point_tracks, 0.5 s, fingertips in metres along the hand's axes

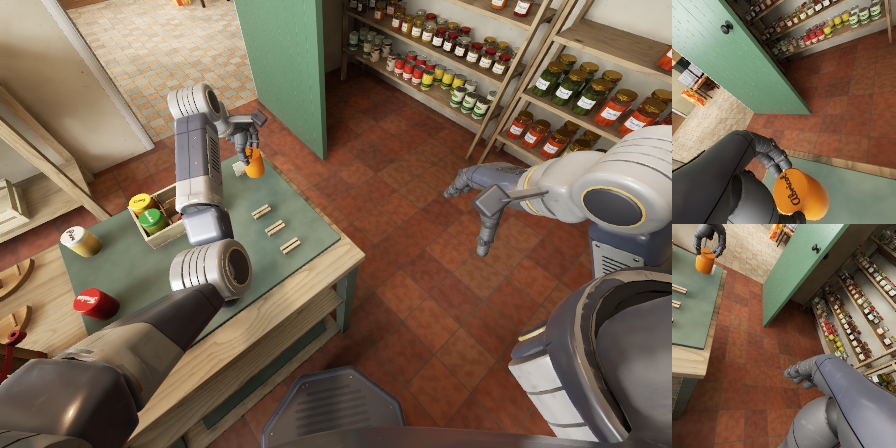R 215 -10 465, 0 56 83, -18 -81 55, 96, tips 15 -12 123, 21 106 124, 4 106 125, -13 107 122, -28 104 102. L -227 -188 740, 0 56 83, -8 83 -56, 45, tips 15 -15 124, 24 -76 125, 7 -75 125, -10 -40 60, -21 -39 54. Base. Camera 1429, 0 -56 -83
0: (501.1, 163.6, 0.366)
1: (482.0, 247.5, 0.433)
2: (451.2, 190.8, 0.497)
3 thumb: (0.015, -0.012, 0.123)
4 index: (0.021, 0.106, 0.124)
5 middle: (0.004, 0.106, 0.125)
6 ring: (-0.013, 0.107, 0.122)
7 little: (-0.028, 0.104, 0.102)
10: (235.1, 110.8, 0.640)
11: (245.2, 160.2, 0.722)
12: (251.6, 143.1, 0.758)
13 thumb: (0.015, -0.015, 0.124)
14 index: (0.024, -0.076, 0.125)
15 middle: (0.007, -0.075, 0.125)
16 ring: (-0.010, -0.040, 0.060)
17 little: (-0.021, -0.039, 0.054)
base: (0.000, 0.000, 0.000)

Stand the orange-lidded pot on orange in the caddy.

0: (500.7, 163.7, 0.366)
1: (481.7, 247.5, 0.433)
2: (451.0, 190.7, 0.497)
10: (178.9, 104.7, 0.602)
11: (197.4, 155.5, 0.688)
12: (204.5, 141.7, 0.716)
13 thumb: (0.016, -0.028, 0.122)
14 index: (0.023, -0.068, 0.124)
15 middle: (0.006, -0.070, 0.124)
16 ring: (-0.010, -0.041, 0.057)
17 little: (-0.021, -0.040, 0.051)
